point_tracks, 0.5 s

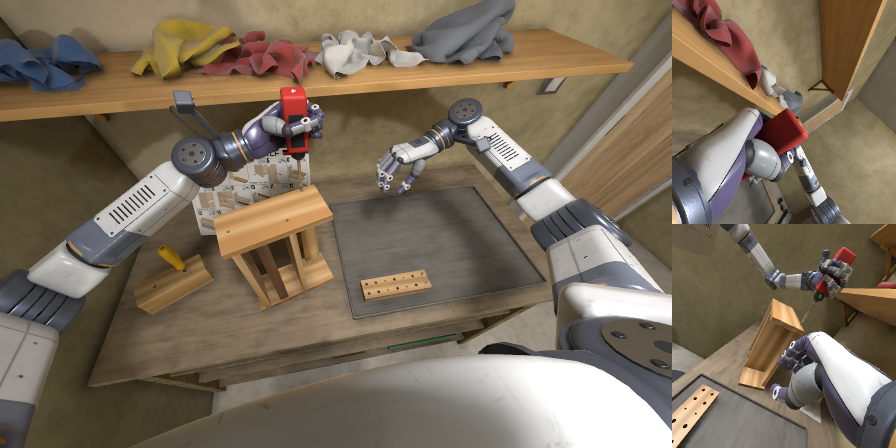R 145 -90 609, -33 78 53, -90 -8 -44, 30, tips 15 24 124, 21 69 125, 4 69 126, -12 70 122, -28 72 109. L -31 -187 432, 98 8 -18, -16 83 -53, 0, tips 20 -41 118, 21 -54 120, 6 -43 118, -11 -41 111, -28 -60 110. Base. Head -14 52. Camera 736, 0 -62 -79
0: (416.2, 142.2, 0.545)
1: (399.8, 189.0, 0.620)
2: (384.0, 186.0, 0.598)
3: (0.015, 0.024, 0.124)
4: (0.021, 0.069, 0.125)
5: (0.004, 0.069, 0.126)
6: (-0.012, 0.070, 0.122)
7: (-0.028, 0.072, 0.109)
10: (256.5, 119.4, 0.454)
11: (316.9, 122.6, 0.427)
12: (319.1, 115.9, 0.437)
13: (0.020, -0.041, 0.118)
14: (0.021, -0.054, 0.120)
15: (0.006, -0.043, 0.118)
16: (-0.011, -0.041, 0.111)
17: (-0.028, -0.060, 0.110)
base: (0.000, 0.000, 0.000)
head: (-0.243, 0.908)

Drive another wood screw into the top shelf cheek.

0: (415.7, 142.1, 0.548)
1: (399.5, 188.8, 0.622)
2: (383.6, 185.8, 0.600)
5: (0.004, 0.070, 0.126)
6: (-0.012, 0.069, 0.122)
7: (-0.027, 0.072, 0.109)
10: (257.7, 125.4, 0.465)
11: (316.2, 128.2, 0.436)
12: (318.5, 121.6, 0.447)
13: (0.020, -0.079, 0.094)
14: (0.020, -0.034, 0.112)
15: (0.005, -0.040, 0.117)
16: (-0.011, -0.041, 0.110)
17: (-0.023, -0.057, 0.109)
head: (-0.241, 0.908)
